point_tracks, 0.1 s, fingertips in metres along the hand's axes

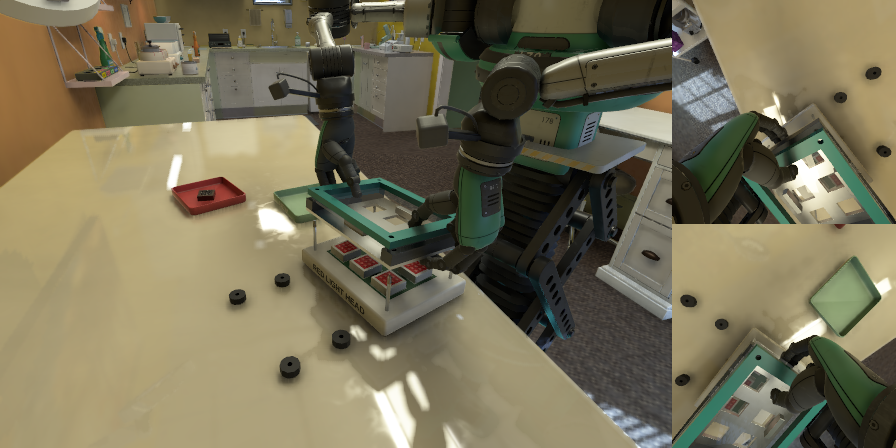R 22 -46 642, 43 88 -21, -39 39 83, 34, tips 15 22 124, 24 71 125, 6 72 126, -10 40 65, -22 39 60. L 121 23 512, -41 31 86, -38 -91 14, 34, tips 15 -22 125, 23 -71 125, 6 -72 125, -10 -40 66, -21 -39 60. Base. Camera 380, 1 -88 -47
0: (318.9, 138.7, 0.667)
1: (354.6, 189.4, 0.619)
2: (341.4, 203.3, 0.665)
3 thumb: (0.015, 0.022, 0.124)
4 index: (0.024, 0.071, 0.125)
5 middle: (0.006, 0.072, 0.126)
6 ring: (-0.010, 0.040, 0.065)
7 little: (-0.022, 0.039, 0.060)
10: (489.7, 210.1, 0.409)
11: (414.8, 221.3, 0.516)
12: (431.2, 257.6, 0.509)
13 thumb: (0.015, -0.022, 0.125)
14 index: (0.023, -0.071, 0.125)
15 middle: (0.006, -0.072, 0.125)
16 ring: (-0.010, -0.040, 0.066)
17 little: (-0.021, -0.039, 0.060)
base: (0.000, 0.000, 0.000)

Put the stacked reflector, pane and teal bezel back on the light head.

0: (316.9, 139.6, 0.664)
1: (351.7, 192.5, 0.625)
2: (342.3, 202.3, 0.658)
3 thumb: (0.016, 0.035, 0.122)
4 index: (0.023, 0.065, 0.125)
5 middle: (0.006, 0.065, 0.123)
7 little: (-0.021, 0.039, 0.060)
10: (488.9, 211.9, 0.409)
11: (417.0, 228.1, 0.516)
12: (429.7, 254.4, 0.510)
13 thumb: (0.015, -0.030, 0.124)
14 index: (0.023, -0.067, 0.125)
15 middle: (0.006, -0.065, 0.123)
16 ring: (-0.010, -0.041, 0.066)
17 little: (-0.021, -0.039, 0.059)
